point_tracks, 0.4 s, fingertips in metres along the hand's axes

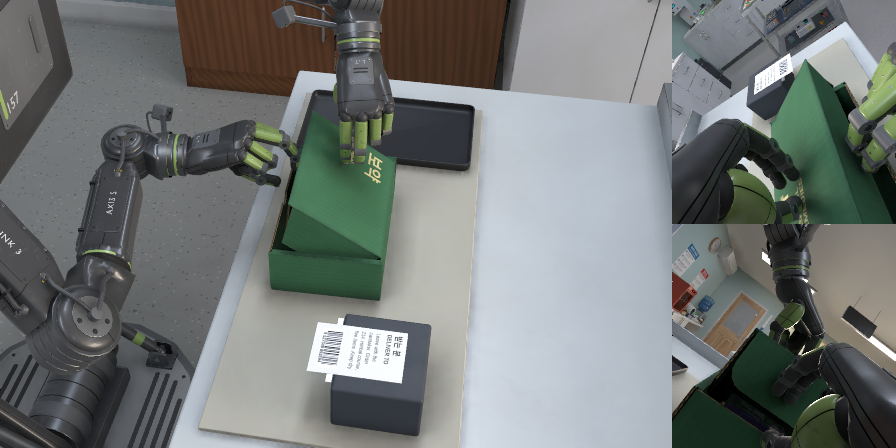R -78 -80 1261, 79 46 41, 62 -56 -55, 33, tips 15 23 124, 24 71 126, 6 70 125, -10 40 66, -22 40 60. L 22 -107 1238, 0 76 65, -8 -65 76, 13, tips 15 -33 124, 24 -61 126, 6 -61 125, -10 -40 66, -22 -39 59. Base. Camera 925, 1 -72 -69
0: (211.9, 126.7, 1.212)
1: (271.1, 179.0, 1.276)
2: (292.2, 157.2, 1.247)
3 thumb: (0.015, 0.023, 0.124)
4 index: (0.024, 0.071, 0.126)
5 middle: (0.006, 0.070, 0.125)
6 ring: (-0.010, 0.040, 0.066)
7 little: (-0.022, 0.040, 0.060)
10: (350.9, 75.8, 1.160)
11: (349.1, 141.9, 1.250)
12: (351.3, 155.3, 1.226)
13 thumb: (0.015, -0.033, 0.124)
14 index: (0.024, -0.061, 0.126)
15 middle: (0.006, -0.061, 0.125)
16 ring: (-0.010, -0.040, 0.066)
17 little: (-0.022, -0.039, 0.059)
base: (0.000, 0.000, 0.000)

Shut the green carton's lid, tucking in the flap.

0: (209.6, 140.5, 1.223)
1: (267.1, 191.6, 1.290)
2: (289.4, 169.1, 1.261)
3 thumb: (0.015, 0.022, 0.124)
5 middle: (0.006, 0.075, 0.127)
7 little: (-0.021, 0.040, 0.059)
10: (343.4, 86.8, 1.175)
11: (341.7, 151.0, 1.266)
12: (344.3, 164.7, 1.241)
13 thumb: (0.015, -0.032, 0.124)
16 ring: (-0.010, -0.041, 0.066)
17 little: (-0.021, -0.039, 0.059)
